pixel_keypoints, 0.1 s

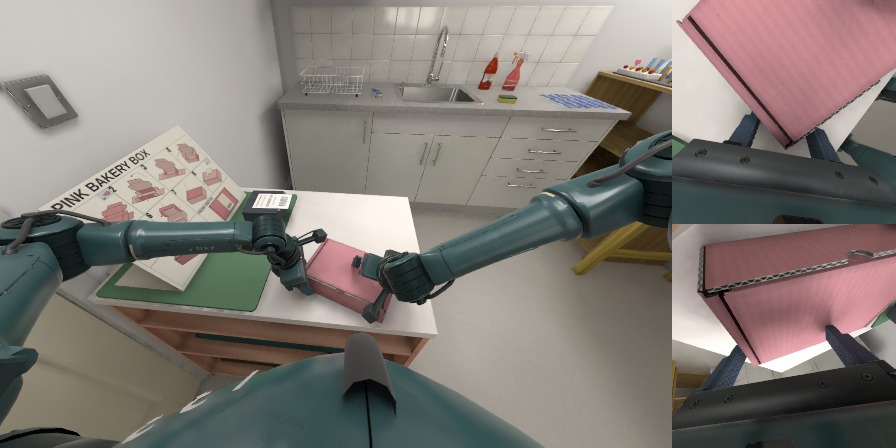R 104 115 550, -4 16 99, -94 -34 2, 110. L -75 145 586, 25 59 76, 22 73 -64, 58. Base. Head 6 43. Camera 533, 0 -73 -69

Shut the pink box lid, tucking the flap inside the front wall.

R555571494565580496517556495 L452548501472599505469564497 B500500500
